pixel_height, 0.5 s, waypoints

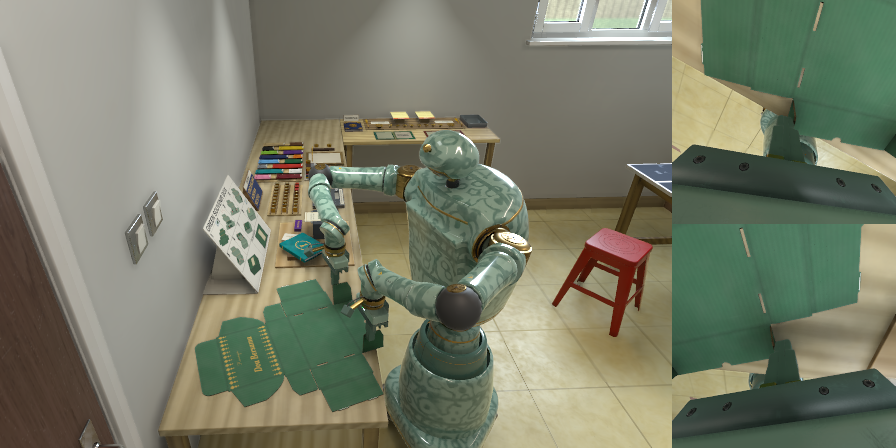R -5 914 1184, 0 100 1, -39 -1 92, 0. L 96 914 937, 0 100 0, -37 0 93, 0. Base. Camera 990, 0 50 86, 100 0 0

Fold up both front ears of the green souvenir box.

R339295051479500492500 L362330053521500509501 B500500500
